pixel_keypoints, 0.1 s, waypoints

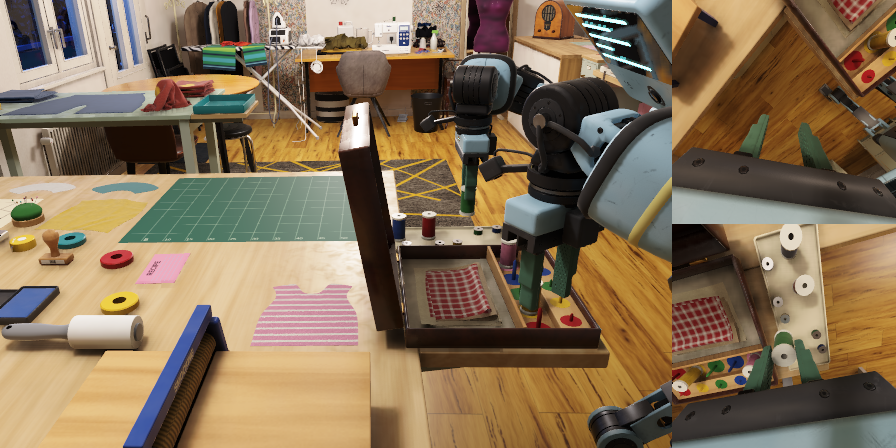R 264 -67 1120, 4 91 41, 6 -41 91, 30. L 245 79 656, 3 91 40, 88 -22 43, 42. Base. Camera 523, -3 -92 -40

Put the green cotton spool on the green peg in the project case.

R647371456645468459640455456 L720456501725588500688609501 B500500500
